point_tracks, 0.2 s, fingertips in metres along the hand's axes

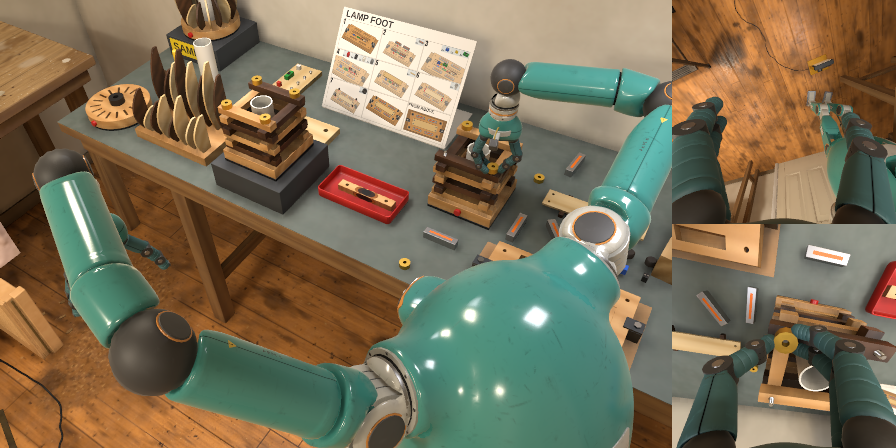R 362 -132 1381, 6 69 72, -94 -20 28, 16, tips 0 -17 145, 12 16 146, -12 16 146. L -351 95 975, 6 68 73, 84 -42 33, 126, tips 0 75 145, 12 -74 147, -12 -74 147. Base. Camera 1112, -5 -69 -73
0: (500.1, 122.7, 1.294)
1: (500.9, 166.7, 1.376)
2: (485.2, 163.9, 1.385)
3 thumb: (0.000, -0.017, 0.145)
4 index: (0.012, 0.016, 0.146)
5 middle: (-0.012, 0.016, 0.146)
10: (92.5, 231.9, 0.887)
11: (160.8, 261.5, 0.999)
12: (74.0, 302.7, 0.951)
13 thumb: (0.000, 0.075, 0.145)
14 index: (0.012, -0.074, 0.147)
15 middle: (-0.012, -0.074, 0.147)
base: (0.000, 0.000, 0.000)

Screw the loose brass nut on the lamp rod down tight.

0: (500.0, 122.8, 1.293)
1: (496.3, 167.2, 1.374)
2: (488.9, 163.0, 1.386)
3 thumb: (0.000, 0.001, 0.137)
4 index: (0.012, 0.004, 0.142)
5 middle: (-0.012, 0.004, 0.141)
10: (92.4, 231.9, 0.888)
11: (160.6, 261.5, 0.999)
12: (73.9, 302.8, 0.951)
